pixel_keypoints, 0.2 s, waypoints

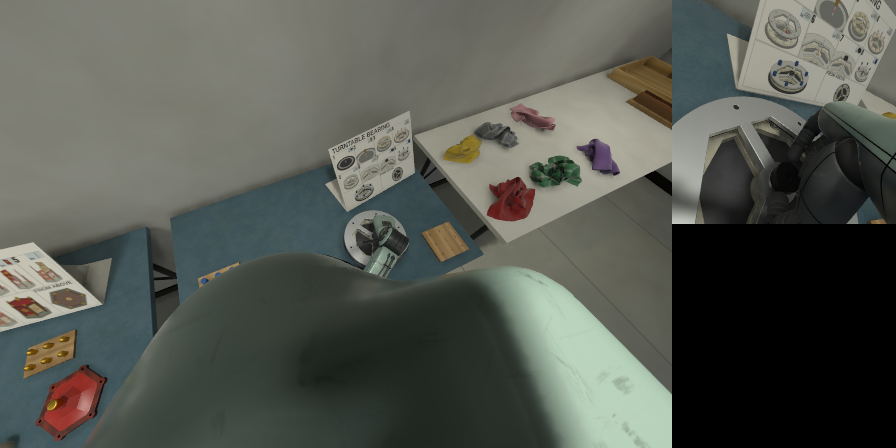R 167 52 931, 0 47 89, 11 -88 46, 24, tips 22 26 128, 22 86 130, 8 53 89, -13 49 80. Base. Camera 1678, 0 -46 -89

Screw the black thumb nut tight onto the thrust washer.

R544497499539522502539512496t500505500i501495500m500500500r500500500 B500500500
